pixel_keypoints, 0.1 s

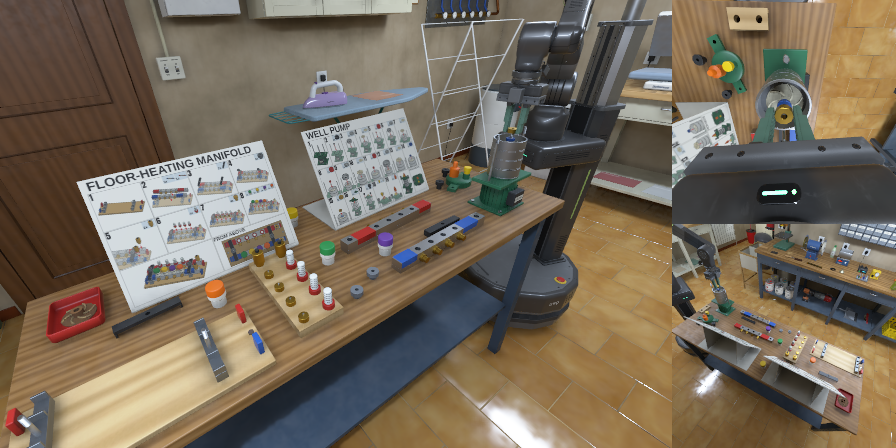R 513 -277 924, 4 85 52, 65 37 -66, 25. Base. Camera 1297, -4 -85 -52

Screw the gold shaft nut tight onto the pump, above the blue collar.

R686291503671357493678359511 B500500500
